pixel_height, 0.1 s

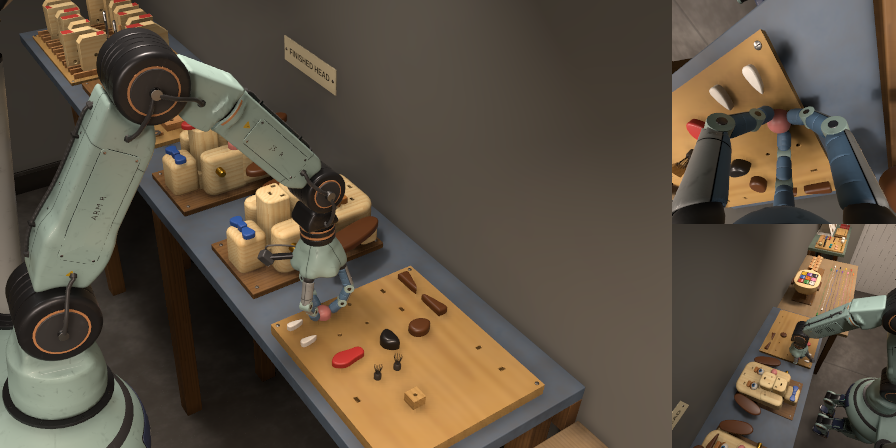R -11 939 1026, 4 100 -6, 42 4 91, 21, tips 0 -22 146, 11 6 146, -19 11 146. Base. Camera 957, 1 59 80, 100 -2 0

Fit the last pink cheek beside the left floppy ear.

R320297036500500500486t500511495i485492491m515491493 B500500500
